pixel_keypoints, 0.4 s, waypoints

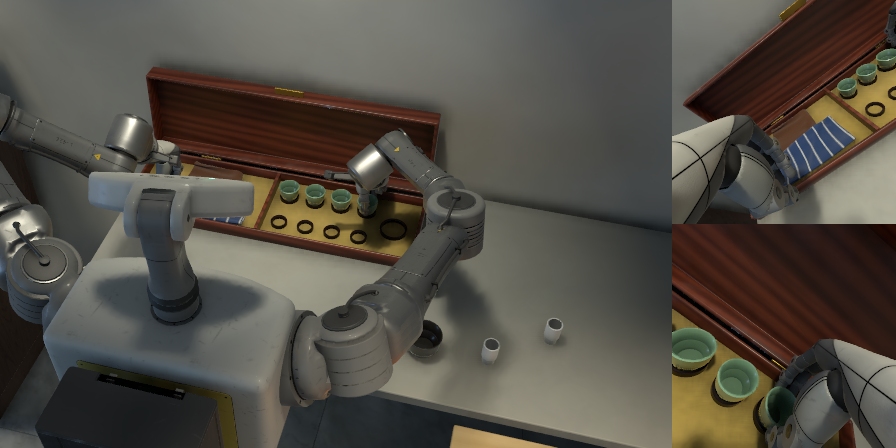R 75 -53 1920, -2 69 72, 24 -70 68, 40, tips 14 21 134, 26 77 136, 7 77 135, -11 46 60. L -363 -79 1766, -3 76 65, -23 63 -74, 9, tips 17 -38 135, 24 -63 135, 6 -63 136, -11 -64 132. Base. Camera 1382, 2 -70 -72

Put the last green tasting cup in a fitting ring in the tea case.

R533410501528480499533452502t500498500i500502500m500502500r500499501 L328377500331451499337438501t500500500i500500500m500500500r500500500 B500500500
